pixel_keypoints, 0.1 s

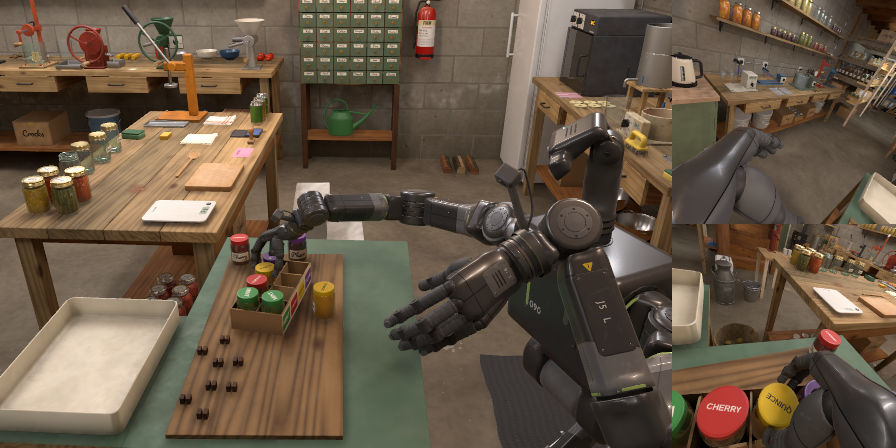R -188 118 1540, -22 96 18, -74 -29 61, 56, tips 15 10 124, 25 82 125, 6 81 125, -10 43 56, -22 42 51. L 100 106 760, -73 38 57, 46 -34 82, 96, tips 15 12 123, 21 -106 124, 4 -106 125, -13 -107 122, -28 -104 102. Base. Camera 871, 0 -90 -43

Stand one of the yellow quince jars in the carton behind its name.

R439500500440572498420556502t500495500i500504500m500505500r500498506l500497504 L653572500588590500558649500 B500500500
